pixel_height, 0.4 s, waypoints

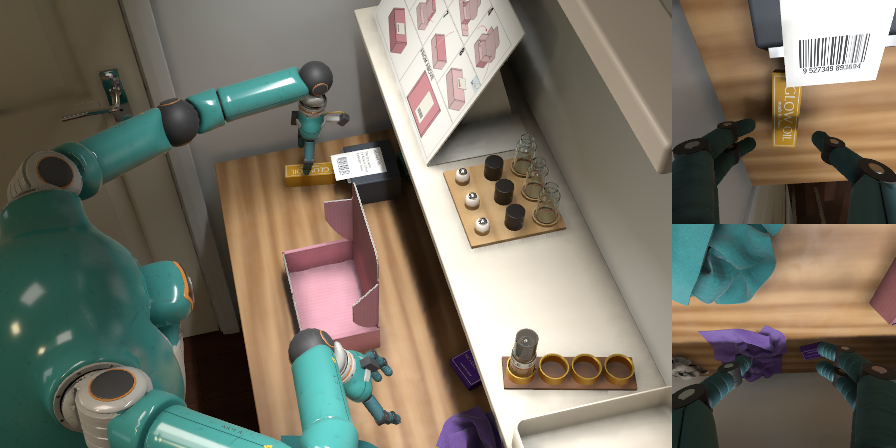R 1 1442 748, 50 86 11, -22 0 98, 72, tips 0 -45 145, 12 44 147, -12 44 147. L -159 1512 1387, -16 99 0, 4 1 -100, 61, tips 0 39 145, 12 -39 146, -12 -39 146. Base. Camera 1595, -5 79 62, 100 6 0

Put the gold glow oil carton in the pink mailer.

R386394152500500500499t500500500i500500500m500500500 L308170029500499500491t500493500i500505500m500505500 B500500500
